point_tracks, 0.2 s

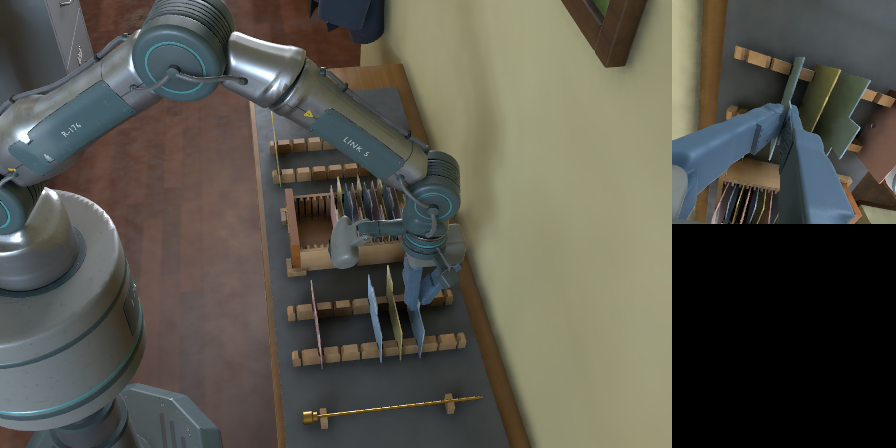R 128 119 1197, -2 69 73, -99 9 -11, 1. Base. Camera 1041, 1 -69 -73
0: (422.2, 247.8, 1.110)
1: (420.6, 296.4, 1.198)
2: (408.0, 297.6, 1.196)
base: (0.000, 0.000, 0.000)

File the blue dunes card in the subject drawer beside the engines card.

0: (423.4, 238.4, 1.095)
1: (421.3, 288.3, 1.183)
2: (409.1, 289.5, 1.181)
